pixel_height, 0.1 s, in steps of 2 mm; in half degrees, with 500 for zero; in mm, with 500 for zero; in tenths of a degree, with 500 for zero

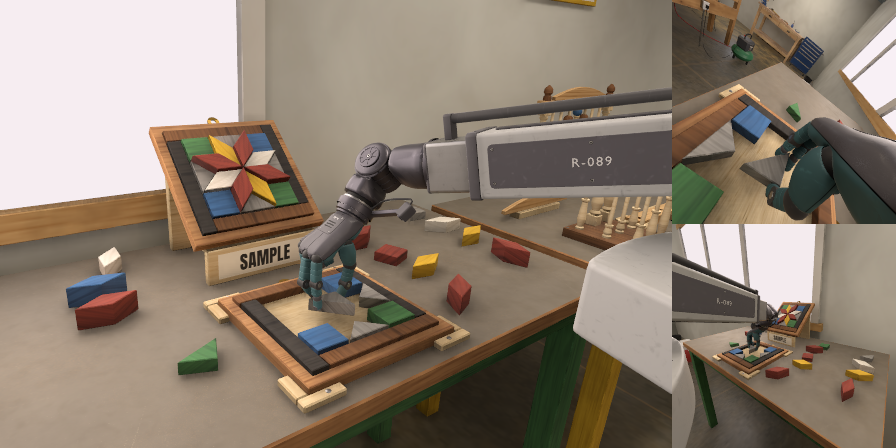R 2 392 737, 1 100 -6, -82 -3 -58, 30, tips 15 21 122, 25 71 124, 6 61 122, -8 28 65, -17 31 57. Base. Camera 1281, 2 34 94, 100 -5 0

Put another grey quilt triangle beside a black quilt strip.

R324297443500500500485t500508498i497490498m501502500r500500499l501500501 B500500500
